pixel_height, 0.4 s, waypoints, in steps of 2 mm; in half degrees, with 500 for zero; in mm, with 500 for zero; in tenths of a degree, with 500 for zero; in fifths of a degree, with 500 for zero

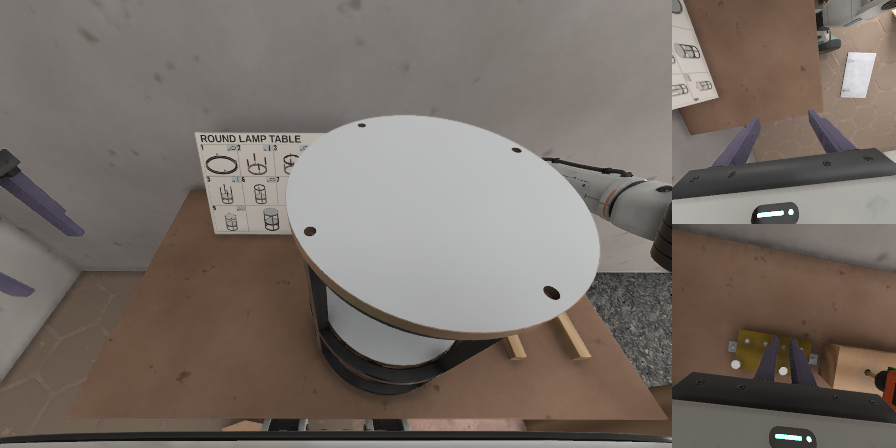R 384 584 501, 0 96 27, 100 0 2, 20. L -421 312 200, 0 100 0, -4 0 -100, 90. Base. Head 0 50. Camera 1243, 0 77 64, 100 0 0

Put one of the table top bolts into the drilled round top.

R460222325500500500480 L045256466 B500500500
